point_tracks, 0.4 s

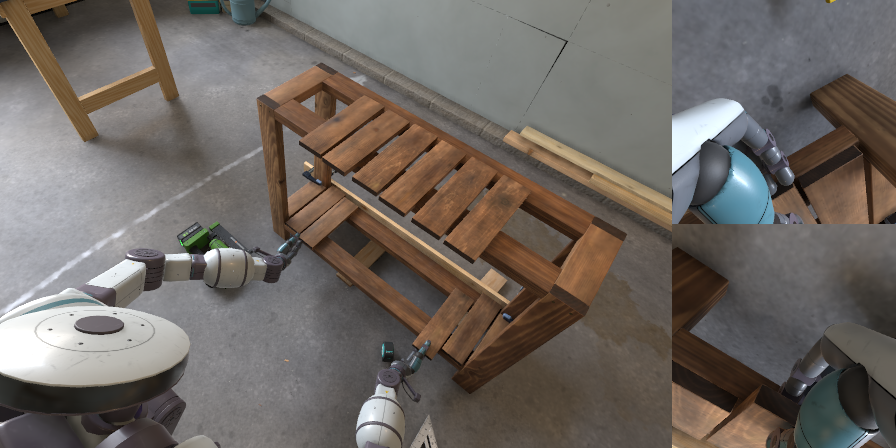R 347 468 1464, 67 -68 30, 6 46 89, 14, tips 22 39 153, 29 73 154, 6 74 154. L -175 69 1681, 50 -70 51, 15 -52 -84, 31, tips 21 -32 153, 30 -83 155, 5 -84 155. Base. Camera 1585, 6 -59 -80
0: (406.1, 369.5, 1.428)
1: (425.8, 343.9, 1.449)
2: (424.6, 345.4, 1.479)
3: (0.022, 0.039, 0.153)
4: (0.029, 0.073, 0.154)
5: (0.006, 0.074, 0.154)
10: (279.8, 259.0, 1.620)
11: (295.7, 235.9, 1.660)
12: (295.0, 241.4, 1.703)
13: (0.021, -0.032, 0.153)
14: (0.030, -0.083, 0.155)
15: (0.005, -0.084, 0.155)
base: (0.000, 0.000, 0.000)

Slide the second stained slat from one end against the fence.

0: (406.0, 369.5, 1.429)
1: (425.5, 344.2, 1.455)
2: (424.8, 345.0, 1.473)
3: (0.027, 0.070, 0.142)
4: (0.030, 0.055, 0.148)
5: (0.006, 0.067, 0.152)
10: (278.6, 258.0, 1.623)
11: (294.9, 235.0, 1.661)
12: (293.7, 240.0, 1.704)
14: (0.030, -0.084, 0.155)
15: (0.005, -0.083, 0.154)
